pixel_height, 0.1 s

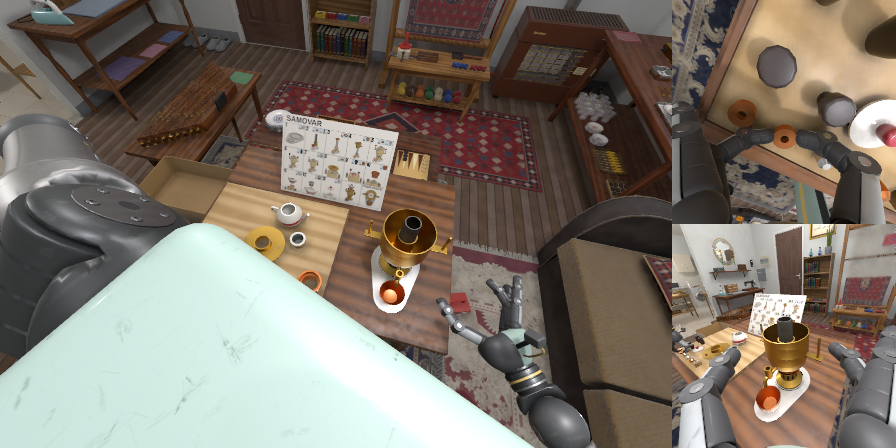R 283 561 172, -33 8 94, 94 0 34, 103, tips 0 -61 145, 23 102 130, 0 60 147, -23 102 129. L -478 863 384, 1 100 0, 97 -1 25, 21, tips 0 22 129, 23 -99 132, 0 -18 130, -23 -102 130. Base. Head 35 58. Camera 871, 0 85 53, 100 0 0

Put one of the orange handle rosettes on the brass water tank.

R468294310500500500501t500500500i500499500m500500500r500501499 L199261007500500500484t500498498i500506505m500508496r500505504 B500500500
